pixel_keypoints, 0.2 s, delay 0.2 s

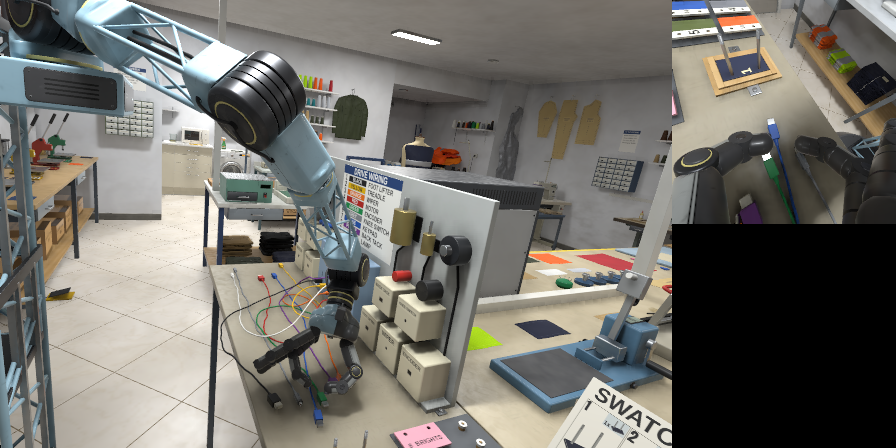R -39 336 773, -26 83 -50, -96 -27 5, 25, tips 0 -25 158, 30 125 157, 0 23 161, -30 124 157. Base. Camera 565, 11 -96 -24

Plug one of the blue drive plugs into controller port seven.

R495678498492770497469759498t500499500i500500500m500500500r500500500 B500500500
